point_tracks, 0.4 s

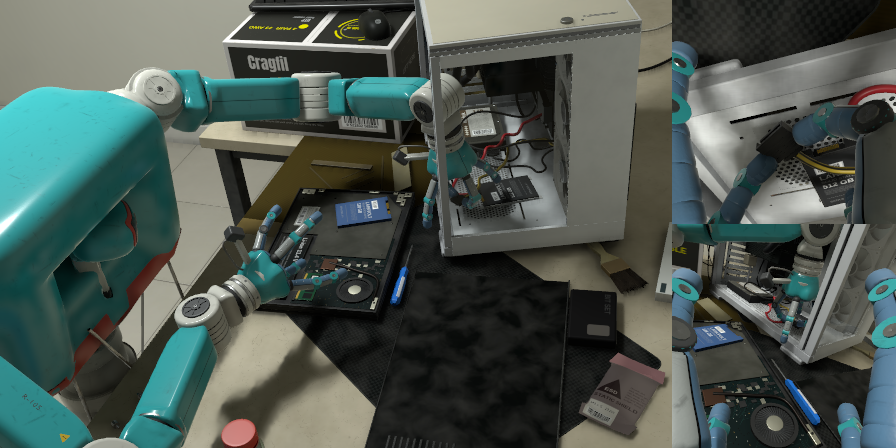R -44 29 1304, 68 -54 49, 71 66 -25, 126, tips 0 -73 123, 72 0 123, 0 72 123, -72 0 123. L 222 -40 1489, 27 75 60, -50 -42 76, 19, tips 0 17 110, 75 0 122, 0 -16 110, -81 0 119. Camera 936, -14 -79 -59
0: (250.2, 286.3, 1.246)
1: (274.3, 210.5, 1.322)
2: (339.8, 273.4, 1.286)
3: (0.000, -0.073, 0.123)
4: (0.072, 0.000, 0.123)
5: (0.000, 0.072, 0.123)
6: (-0.072, 0.000, 0.123)
10: (447.2, 145.9, 1.417)
11: (453.5, 196.2, 1.504)
12: (467.0, 205.1, 1.474)
13: (0.000, 0.017, 0.110)
14: (0.075, 0.000, 0.122)
15: (0.000, -0.016, 0.110)
16: (-0.081, 0.000, 0.119)

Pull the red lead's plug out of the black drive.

0: (250.1, 286.3, 1.246)
1: (274.2, 210.5, 1.322)
2: (339.7, 273.4, 1.287)
10: (439.7, 137.2, 1.444)
11: (453.5, 186.9, 1.525)
12: (460.9, 192.6, 1.505)
13: (0.000, 0.008, 0.105)
14: (0.076, 0.000, 0.122)
15: (0.000, -0.003, 0.102)
16: (-0.075, 0.000, 0.122)
